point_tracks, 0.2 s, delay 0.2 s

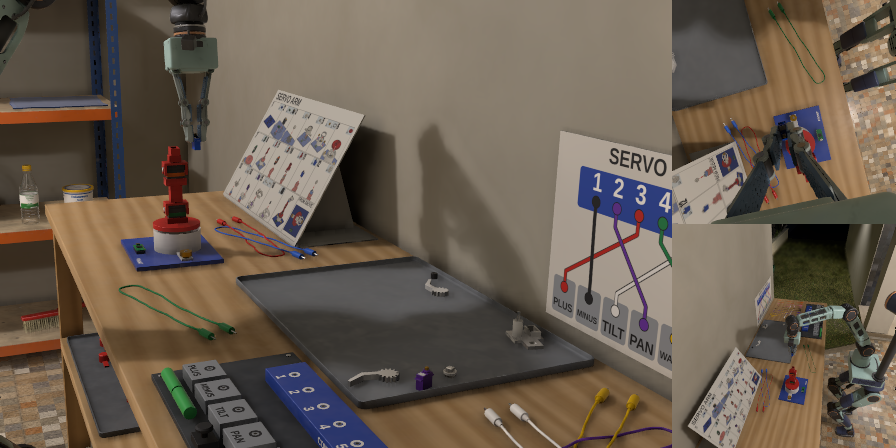R -280 -184 1717, 4 99 10, -92 8 -38, 11. Base. Camera 540, 1 -97 -25
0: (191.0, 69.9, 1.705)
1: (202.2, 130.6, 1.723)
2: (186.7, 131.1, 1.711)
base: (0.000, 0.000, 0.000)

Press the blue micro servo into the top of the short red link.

0: (171.8, 61.8, 1.774)
1: (180.0, 120.3, 1.789)
2: (170.4, 120.6, 1.782)
